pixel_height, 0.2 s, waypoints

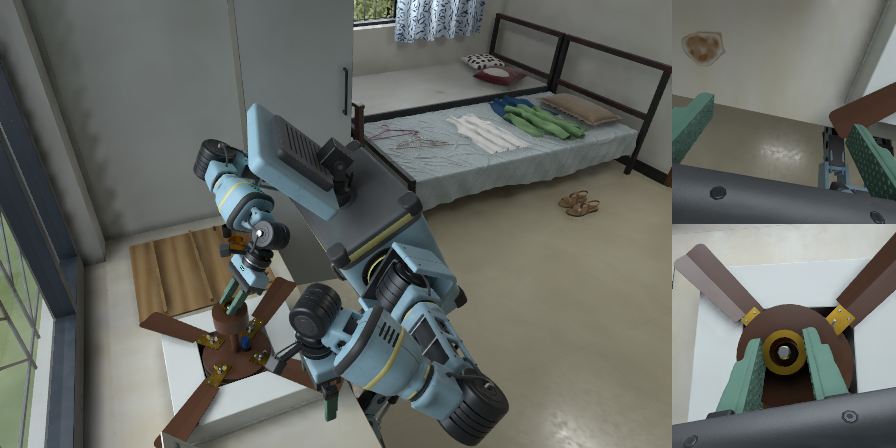R -262 845 849, -52 79 -33, -56 -2 83, 32. L -31 784 566, 0 100 1, -40 0 92, 110. Base. Camera 1089, 0 58 82, 100 0 0

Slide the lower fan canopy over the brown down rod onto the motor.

R228305240500500500489
